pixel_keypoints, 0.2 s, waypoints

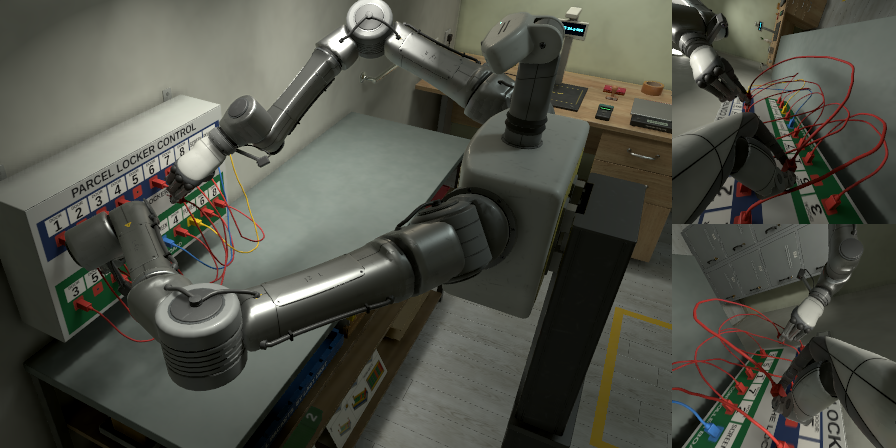R -343 -61 1285, -59 47 65, -46 46 -75, 3, tips 16 37 134, 18 62 135, 7 48 68, -11 46 60. L -448 81 1181, -57 46 68, -46 51 -73, 2, tips 16 -38 134, 17 -63 135, 7 -49 68, -11 -46 60. Base. Camera 1028, 3 -83 -56

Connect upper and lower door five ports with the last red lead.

R348412511327453508322457512t502516495i502485495m500500500r500499501 L293556561271598557277591553t501483494i503516494m500500500r500500500 B500500500
